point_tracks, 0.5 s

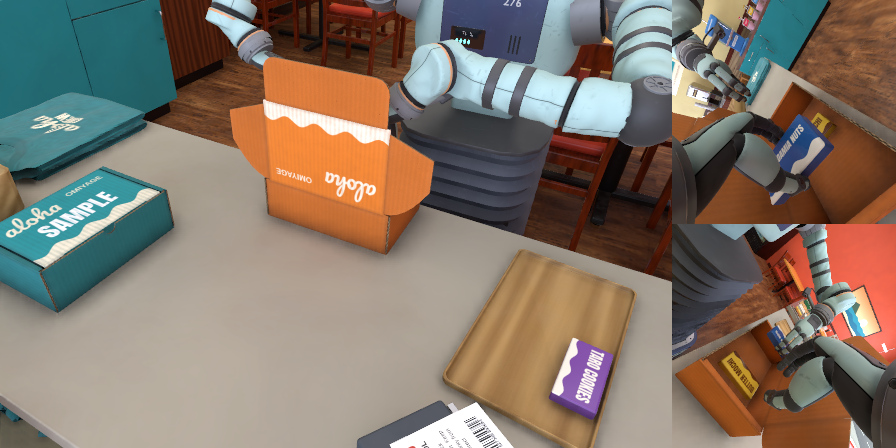R -82 -202 930, 5 93 37, 91 11 -41, 30, tips 12 18 104, 17 61 105, 3 61 105. L 58 -113 894, -11 89 44, 88 29 -37, 53, tips 13 -6 104, 18 -71 105, 4 -72 105. Base. Camera 1373, 1 -80 -60
0: (284.4, 43.9, 0.885)
1: (278.5, 112.7, 0.940)
2: (302.1, 113.3, 0.919)
3: (0.012, 0.018, 0.104)
4: (0.017, 0.061, 0.105)
5: (0.003, 0.061, 0.105)
10: (378.3, 90.9, 0.842)
11: (387.1, 164.4, 0.881)
12: (349.6, 154.2, 0.908)
13: (0.013, -0.006, 0.104)
14: (0.018, -0.071, 0.105)
15: (0.004, -0.072, 0.105)
base: (0.000, 0.000, 0.000)

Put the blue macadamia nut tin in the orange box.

0: (284.2, 44.0, 0.886)
1: (278.4, 112.7, 0.940)
2: (302.0, 113.4, 0.920)
3: (0.013, 0.019, 0.104)
4: (0.017, 0.060, 0.105)
10: (374.9, 125.5, 0.874)
11: (379.7, 193.7, 0.916)
12: (350.8, 185.2, 0.937)
13: (0.014, -0.023, 0.103)
14: (0.017, -0.059, 0.104)
15: (0.004, -0.066, 0.104)
